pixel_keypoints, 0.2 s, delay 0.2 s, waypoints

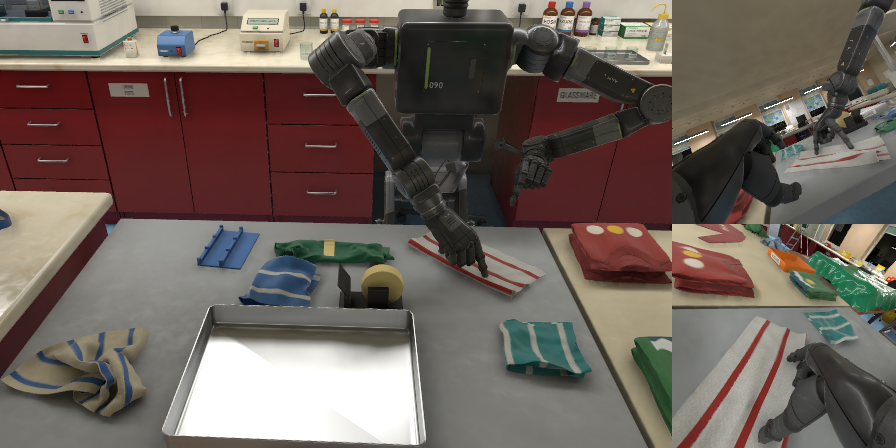R 279 82 1255, 20 75 63, 64 39 -66, 73, tips 16 -12 123, 16 107 123, 6 44 74, -10 41 65, -22 39 60. L 437 -72 1378, -43 85 -30, 8 37 93, 36, tips 15 -11 124, 15 -82 125, 7 -44 75, -10 -40 66, -21 -39 59. Base. Camera 1520, 0 -86 -51

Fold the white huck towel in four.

R618496501611543501640568503t501502501i500500501m500500499r500500500l500500499 L694394500676462503681446498t500500500i500500500m500500500r500499499l500500500 B500501500
